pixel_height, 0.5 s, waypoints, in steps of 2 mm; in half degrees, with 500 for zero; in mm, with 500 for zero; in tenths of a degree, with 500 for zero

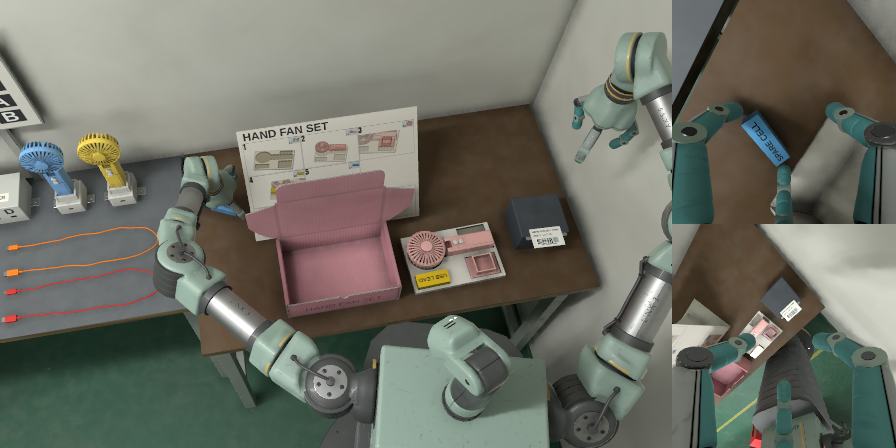R 495 1065 732, 0 100 0, 41 0 -91, 73, tips 0 -44 147, 39 22 146, -38 22 146. L -278 1471 833, 8 96 28, 27 -29 92, 103, tips 0 60 147, 51 -30 147, -51 -30 147. Base. Camera 2299, 0 89 46, 100 0 0

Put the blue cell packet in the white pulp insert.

R590140617t500500500i500500500m500499500 L226198414500500500468t500500500i480511500m520510500 B500500500
